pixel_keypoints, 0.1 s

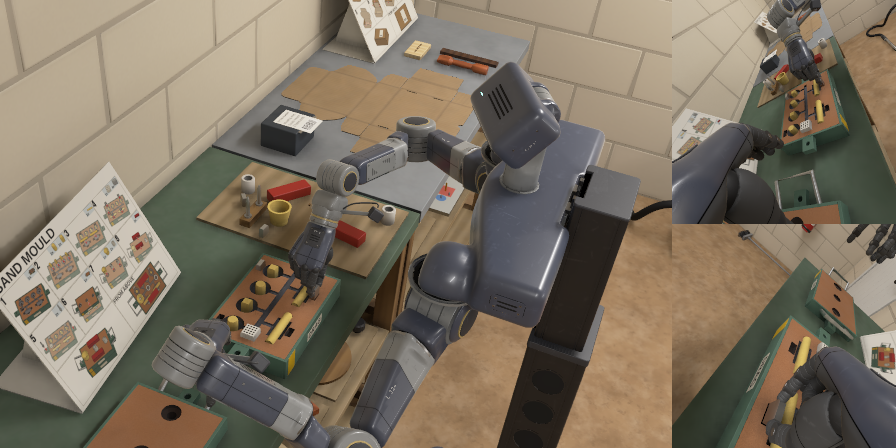R -44 133 1733, -7 79 62, -42 54 -73, 10, tips 15 29 124, 15 62 125, 7 45 63, -10 43 56, -22 42 51. L -198 241 1373, -5 67 74, -8 74 -67, 96, tips 15 12 123, 21 -106 124, 4 -106 125, -13 -107 122, -28 -104 102. Base. Camera 2109, 7 -79 -61

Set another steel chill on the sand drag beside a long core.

R481530502480590500476599504t501514496i502486496m500500500r500500500l500500500 B500500500
